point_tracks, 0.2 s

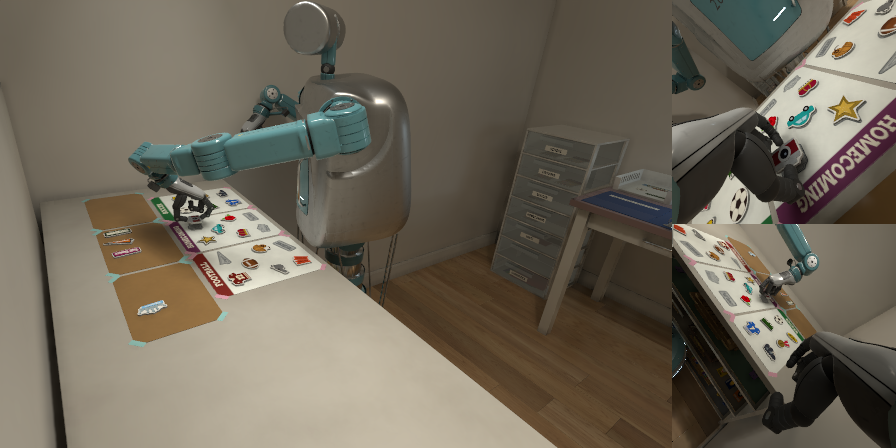R -315 -273 1519, -7 91 41, -63 28 -73, 28, tips 16 17 106, 16 77 108, 6 43 74. L -420 -9 1199, -7 91 42, -86 16 -49, 21, tips 17 -22 107, 17 -71 108, 6 -45 62. Base. Camera 535, 7 -91 -41
0: (250.5, 117.8, 1.470)
1: (255.9, 149.4, 1.536)
2: (246.0, 151.3, 1.502)
3: (0.016, 0.017, 0.106)
4: (0.016, 0.077, 0.108)
5: (0.006, 0.043, 0.074)
10: (189.8, 181.6, 1.149)
11: (186.0, 221.2, 1.189)
12: (200.2, 219.0, 1.209)
13: (0.017, -0.022, 0.107)
14: (0.017, -0.071, 0.108)
15: (0.006, -0.045, 0.062)
base: (0.000, 0.000, 0.000)

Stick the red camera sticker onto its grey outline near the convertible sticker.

0: (250.5, 117.8, 1.470)
1: (255.8, 149.4, 1.536)
2: (246.0, 151.3, 1.501)
10: (190.0, 181.7, 1.153)
11: (188.9, 220.7, 1.197)
12: (197.8, 219.3, 1.209)
13: (0.017, -0.030, 0.104)
14: (0.018, -0.061, 0.104)
